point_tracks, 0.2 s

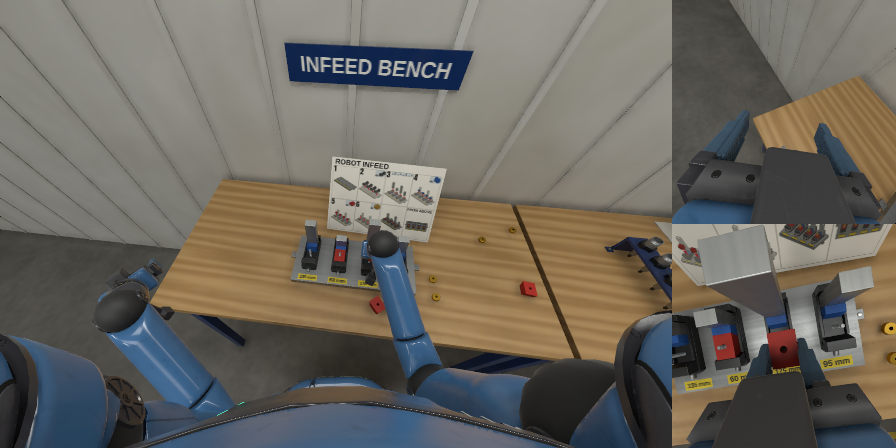R 130 104 829, 6 23 97, 99 10 -8, 38. L -517 137 632, -56 -9 82, 68 -61 40, 94. Base. Camera 851, 0 -61 -80
0: (377.3, 249.4, 0.712)
1: (364.9, 253.0, 0.831)
2: (382.1, 254.9, 0.826)
10: (128.4, 291.1, 0.534)
11: (155.9, 261.4, 0.655)
12: (111.1, 292.3, 0.609)
base: (0.000, 0.000, 0.000)

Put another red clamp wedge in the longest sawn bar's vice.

0: (374.2, 246.8, 0.728)
1: (367.6, 251.0, 0.845)
2: (373.4, 251.7, 0.844)
10: (128.3, 291.4, 0.533)
11: (155.9, 261.6, 0.654)
12: (111.0, 292.5, 0.609)
